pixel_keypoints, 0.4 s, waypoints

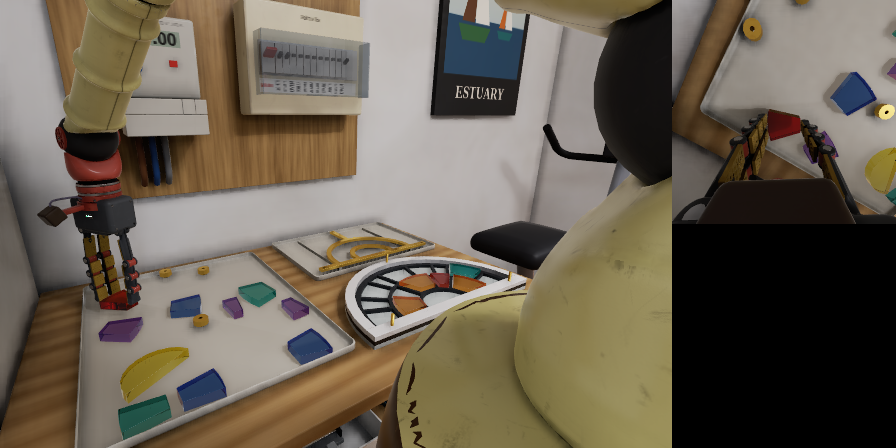R -404 123 657, -1 95 30, 94 11 -33, 52. Base. Camera 361, 0 -96 -30

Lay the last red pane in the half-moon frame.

R357484510351571508380580511 B500500500
